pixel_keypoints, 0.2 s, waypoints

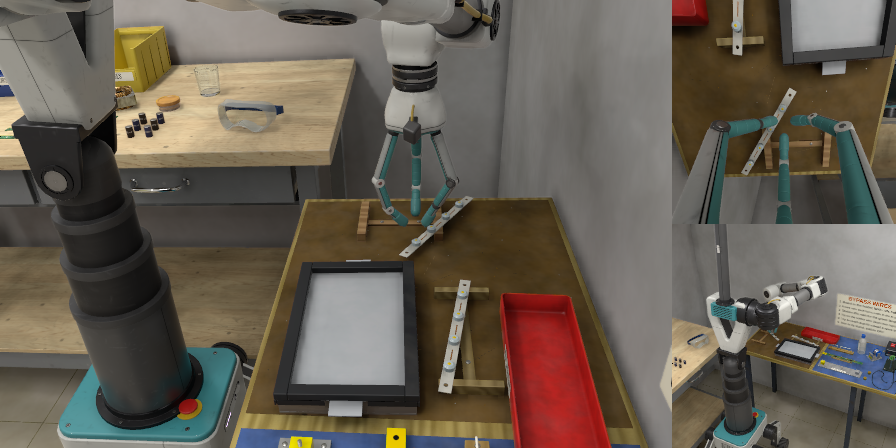R 119 -13 917, 7 85 52, -78 -28 56, 24, tips 0 -18 200, 16 9 200, -16 9 200. Camera 1234, -7 -85 -52

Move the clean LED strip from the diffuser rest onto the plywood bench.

R580383504594498502566485505t500500500i500500500m500500500
